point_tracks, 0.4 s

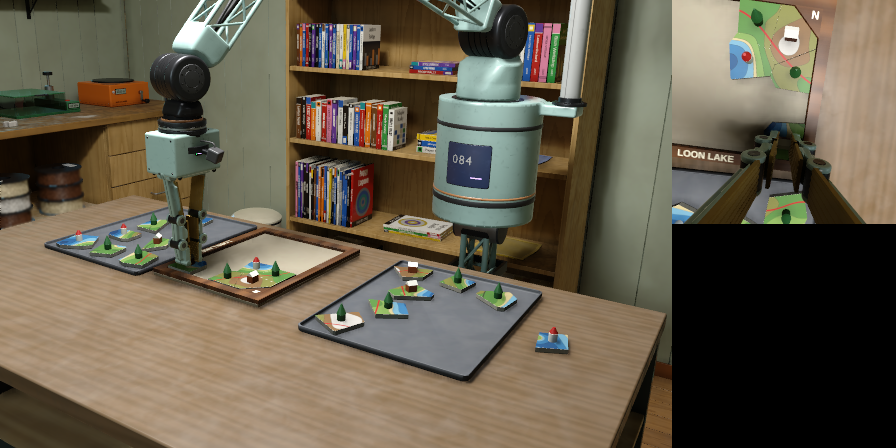R -292 54 1331, -2 96 30, -56 23 -79, 17. Camera 1298, 2 -96 -29
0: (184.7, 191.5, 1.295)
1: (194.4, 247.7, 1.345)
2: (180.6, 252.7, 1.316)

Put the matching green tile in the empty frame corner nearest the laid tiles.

0: (184.8, 192.9, 1.296)
1: (191.2, 250.2, 1.339)
2: (183.8, 252.9, 1.323)
